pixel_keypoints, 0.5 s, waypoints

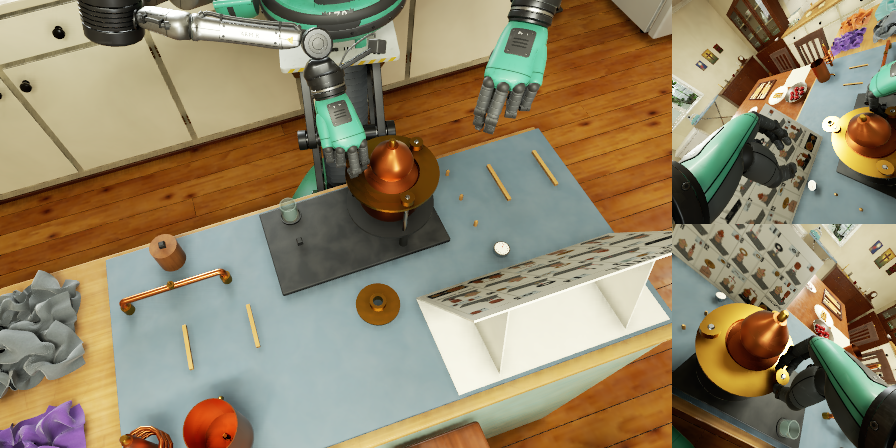R 30 -118 933, 6 52 85, 34 79 -51, 17, tips 14 31 124, 24 64 126, 5 63 125, -10 40 62, -21 39 56. L 236 -168 769, 1 62 78, 39 -72 57, 27, tips 15 -26 124, 23 -67 125, 7 -68 125, -10 -40 66, -21 -39 59. Base. Camera 929, -7 -51 -85

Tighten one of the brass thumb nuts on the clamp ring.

R513337498519400492512410504t507526490i498483494m500488494r500501496l500501497 L671232499654323500647350500t500500500i500500500m500500500r500500500l501499500 B500500500
